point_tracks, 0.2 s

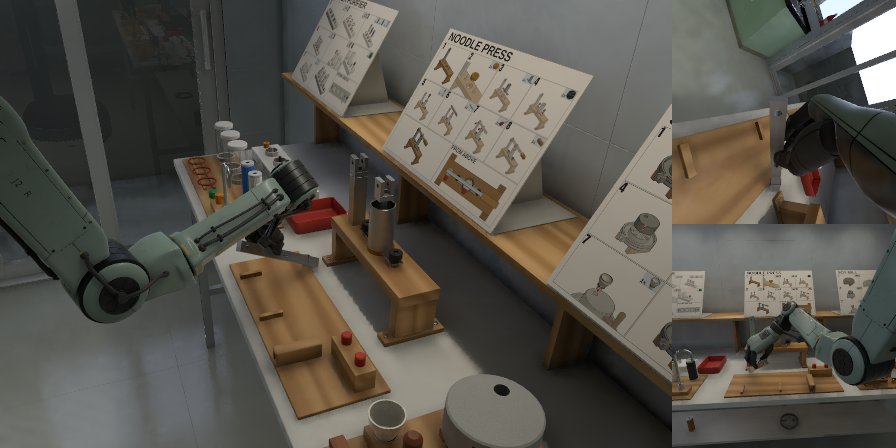R -138 49 1213, 20 63 75, -81 -32 49, 4, tips 19 43 148, 30 67 150, 8 65 150, -13 50 69. Camera 746, 2 -87 -49
0: (252.5, 209.8, 1.123)
1: (274.4, 248.0, 1.207)
2: (265.9, 244.2, 1.219)
3: (0.019, 0.043, 0.148)
4: (0.030, 0.067, 0.150)
5: (0.008, 0.065, 0.150)
6: (-0.013, 0.050, 0.069)

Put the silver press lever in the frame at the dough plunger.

0: (246.0, 197.7, 1.107)
1: (270.4, 236.9, 1.190)
2: (264.3, 233.0, 1.202)
3: (0.022, 0.064, 0.140)
4: (0.028, 0.053, 0.145)
5: (0.007, 0.056, 0.145)
6: (-0.013, 0.051, 0.068)
